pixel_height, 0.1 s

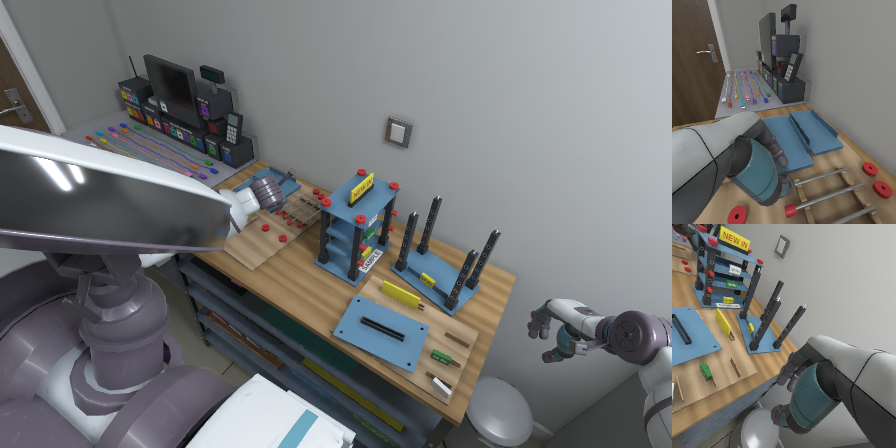R 492 694 399, -2 100 1, 5 -1 100, 33, tips 22 31 154, 33 85 155, 9 85 154. L -173 816 1001, 33 85 40, 77 0 -63, 6, tips 21 -39 153, 24 -77 154, 8 -54 93. Base. Camera 890, 3 67 74, 100 -5 0

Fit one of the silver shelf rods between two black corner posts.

R543342197500499499501t500500500i500500500m500500500 L276202071501498499504t500503501i499497500m500500501 B500500500
